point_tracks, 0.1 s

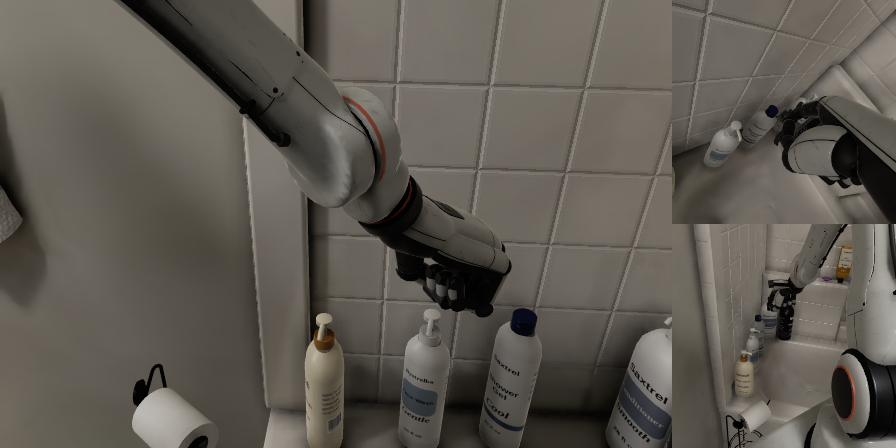R 111 110 733, -1 84 54, 89 -23 38, 0, tips 46 111 134, 41 156 172, 8 57 91, -14 54 83, -31 53 77. Camera 857, 0 -85 -53
0: (439.5, 230.9, 0.668)
1: (422.2, 318.5, 0.729)
2: (436.4, 313.5, 0.737)
3: (0.046, 0.111, 0.134)
4: (0.041, 0.156, 0.172)
5: (0.008, 0.057, 0.091)
6: (-0.014, 0.054, 0.083)
7: (-0.031, 0.053, 0.077)

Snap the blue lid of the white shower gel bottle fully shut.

done
